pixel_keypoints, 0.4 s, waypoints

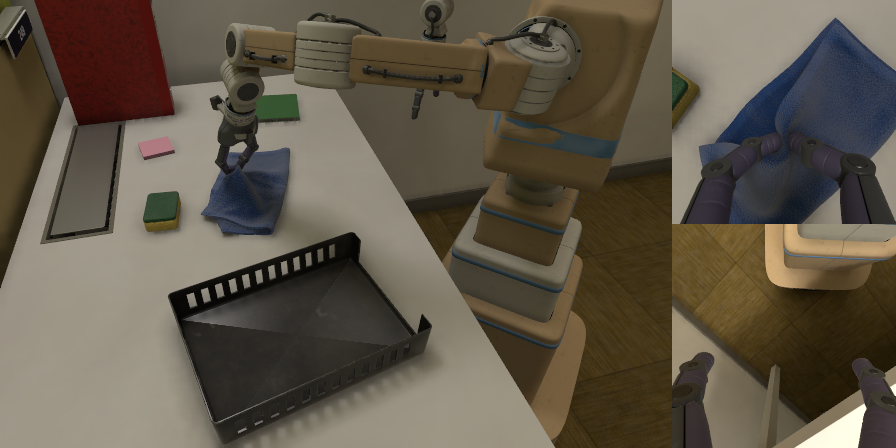R 238 -321 1331, 0 77 64, -50 55 -67, 126, tips 0 -74 146, 0 74 147. L -218 -123 1094, -21 58 79, 69 -49 54, 2, tips 0 10 143, 0 -8 144. Camera 672, 0 -77 -64

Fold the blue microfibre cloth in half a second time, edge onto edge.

R594251500598302500577334500i500500500 L401349496401407495396412499t500481490i500529482
